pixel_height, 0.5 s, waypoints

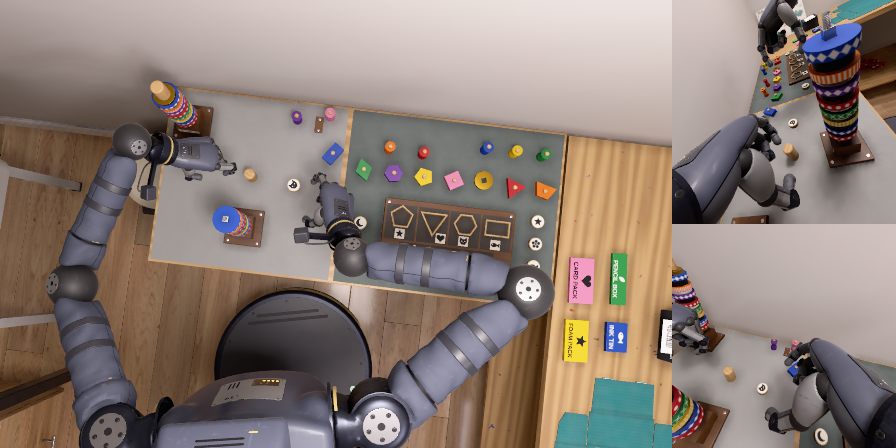R -53 1265 141, -49 87 10, 21 0 98, 45, tips 15 6 121, 15 88 122, 7 44 73, -10 40 63, -22 39 57. L -273 1326 201, 10 97 -21, -99 7 -14, 29, tips 16 -16 109, 16 -77 109, 6 -43 74, -10 -40 66, -21 -39 59. Base. Camera 1458, 0 100 7, 100 0 0

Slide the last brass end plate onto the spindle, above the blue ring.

R387186120500553500501t500500501i500500500m500500501r500500503l501500502 L245170093525549506499t501500497i500500499m500500501r500500500l500500500 B500500500
